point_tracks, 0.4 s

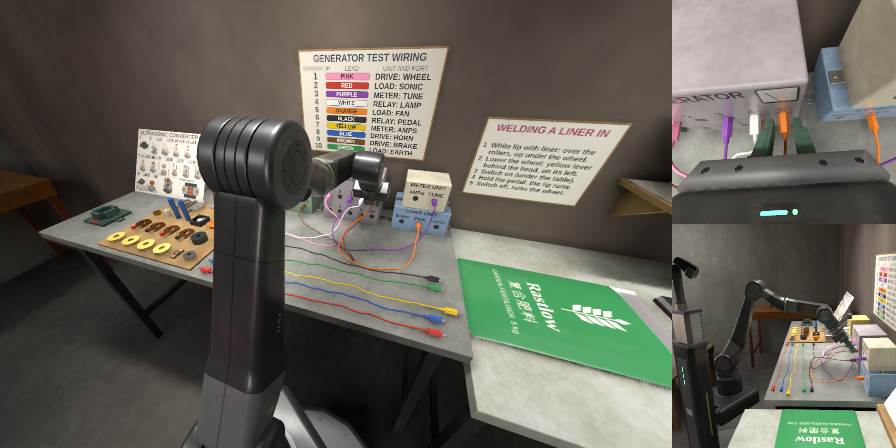R 128 -77 792, 18 32 93, 95 17 -25, 26. Base. Head -42 34. Camera 500, 0 -82 -57
0: (370.1, 185.1, 0.680)
1: (365.0, 200.3, 0.797)
2: (377.8, 202.2, 0.786)
base: (0.000, 0.000, 0.000)
head: (-0.739, 0.601)

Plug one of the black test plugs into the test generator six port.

0: (369.9, 180.1, 0.649)
1: (364.9, 196.7, 0.767)
2: (378.2, 198.7, 0.755)
